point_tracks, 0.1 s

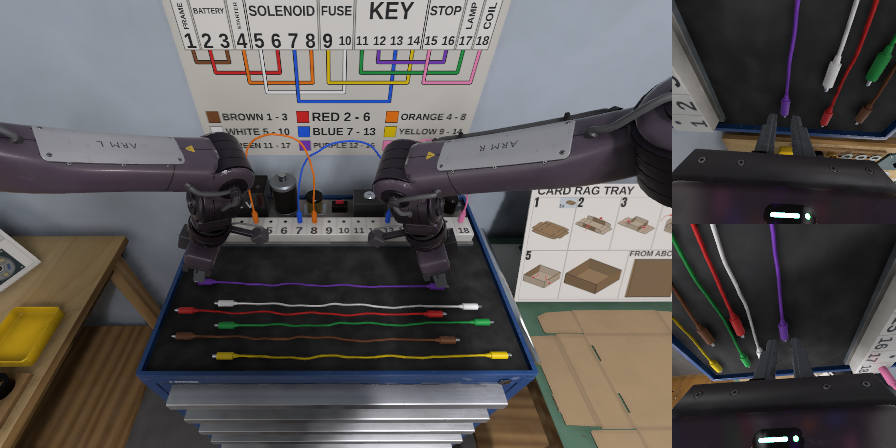R 204 103 653, 38 65 66, 2 -72 70, 18. L -268 93 661, -37 63 68, -3 72 -69, 18. Base. Head 0 46. Camera 584, 0 -70 -72
0: (426.6, 237.1, 0.574)
1: (440.3, 283.1, 0.639)
2: (436.5, 267.1, 0.666)
10: (207.7, 232.8, 0.579)
11: (197.9, 277.5, 0.647)
12: (203.8, 262.0, 0.674)
base: (0.000, 0.000, 0.000)
head: (0.002, 0.797)

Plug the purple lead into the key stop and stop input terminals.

0: (426.2, 238.1, 0.576)
1: (439.9, 283.8, 0.642)
2: (436.1, 267.9, 0.668)
10: (208.3, 234.0, 0.581)
11: (198.5, 278.5, 0.649)
12: (204.4, 262.9, 0.676)
